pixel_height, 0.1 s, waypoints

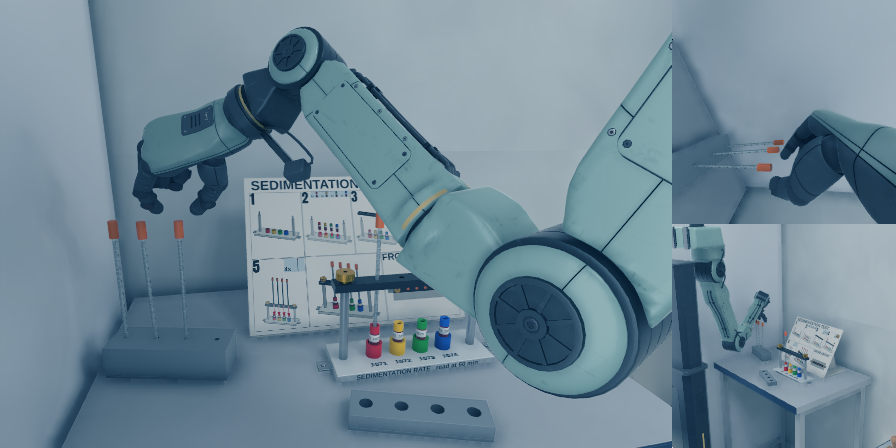R -214 140 572, -32 76 57, -93 -12 -36, 18, tips 19 31 148, 20 82 150, 8 53 89, -14 48 80. Base. Camera 394, 0 27 96, 100 -2 0

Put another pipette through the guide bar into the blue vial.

R177214239500500500495t500504500i500497500m500500500r500500500 B500500499
